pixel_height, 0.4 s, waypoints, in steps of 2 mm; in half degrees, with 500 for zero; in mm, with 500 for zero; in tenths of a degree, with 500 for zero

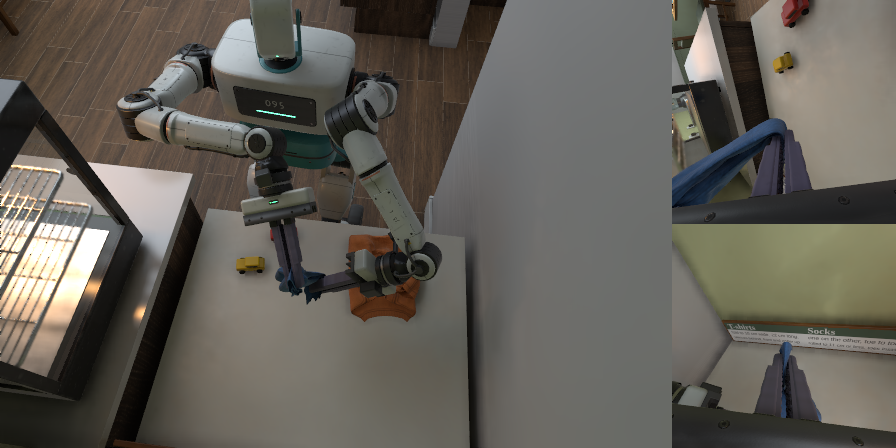R -66 775 319, 20 55 -81, -96 29 -5, 6. L -30 930 367, -82 57 1, 57 82 -7, 4. Base. Camera 1829, 1 87 50, 100 -1 0

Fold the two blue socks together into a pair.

R296280524500500500497 L316286450475518500496 B500500500
